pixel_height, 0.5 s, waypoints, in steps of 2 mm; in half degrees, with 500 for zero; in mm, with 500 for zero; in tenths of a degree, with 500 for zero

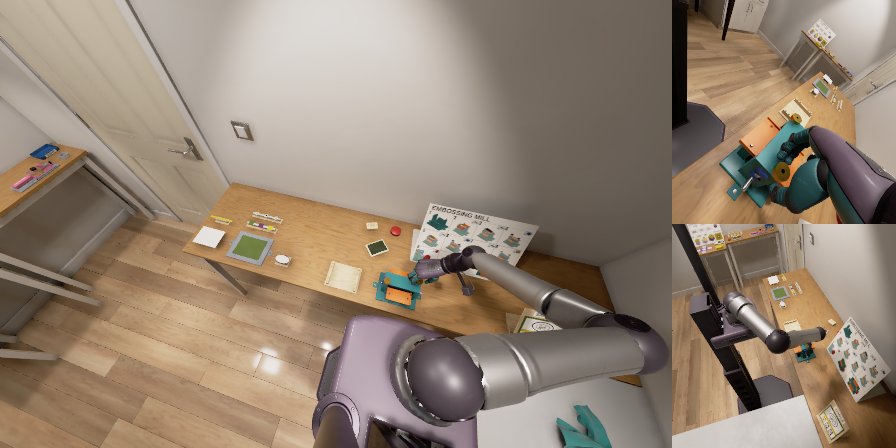R 336 888 315, 2 100 0, -100 2 6, 34, tips 15 22 124, 24 71 125, 6 71 125, -10 40 66, -21 40 59. Base. Camera 1821, 0 83 55, 100 0 0

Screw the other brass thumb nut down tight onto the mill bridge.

R419279468499392501489t500504500i500496500m500495500r500500499l500499500 B500500500
